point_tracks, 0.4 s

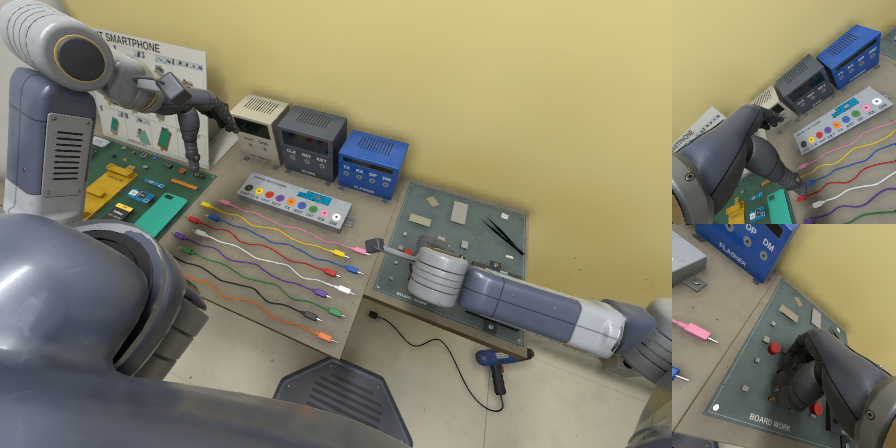R 180 98 608, 1 56 83, 45 -74 50, 4, tips 17 33 106, 18 61 107, 6 43 74, -10 40 66, -22 39 60. L -229 -149 505, 0 56 83, -37 77 -52, 96, tips 15 12 123, 21 -106 124, 4 -106 125, -13 -107 122, -28 -104 102. Base. Camera 570, 0 -56 -83
0: (429.7, 239.6, 0.509)
1: (412.9, 270.9, 0.602)
2: (416.1, 262.1, 0.614)
3: (0.017, 0.033, 0.106)
4: (0.018, 0.061, 0.107)
5: (0.006, 0.043, 0.074)
6: (-0.010, 0.040, 0.066)
7: (-0.022, 0.039, 0.060)
10: (183.6, 80.2, 0.406)
11: (193.3, 164.2, 0.475)
12: (231.1, 126.3, 0.536)
13: (0.015, 0.012, 0.123)
14: (0.021, -0.106, 0.124)
15: (0.004, -0.106, 0.125)
16: (-0.013, -0.107, 0.122)
17: (-0.028, -0.104, 0.102)
base: (0.000, 0.000, 0.000)

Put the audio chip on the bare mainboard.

0: (428.1, 242.4, 0.518)
1: (411.7, 272.9, 0.611)
2: (414.9, 264.1, 0.623)
3: (0.018, 0.033, 0.106)
4: (0.018, 0.062, 0.107)
7: (-0.021, 0.039, 0.060)
10: (183.6, 80.2, 0.406)
11: (193.4, 164.2, 0.475)
12: (231.1, 126.3, 0.535)
